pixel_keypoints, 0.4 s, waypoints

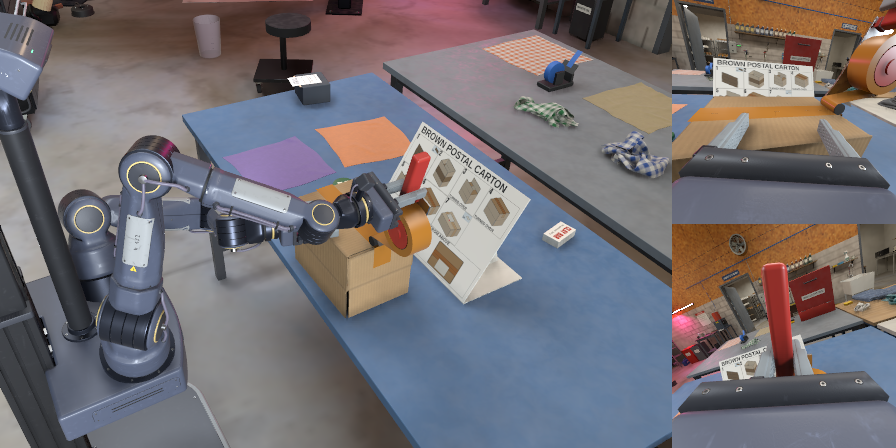R 159 -72 1234, 86 -31 41, 49 73 -48, 22. L -21 -13 1456, 96 -12 25, 27 59 -76, 100. Base. Camera 1083, 1 -79 -61

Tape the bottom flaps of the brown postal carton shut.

R524463507571432502577442510 L441503503498519503484473506 B500500500
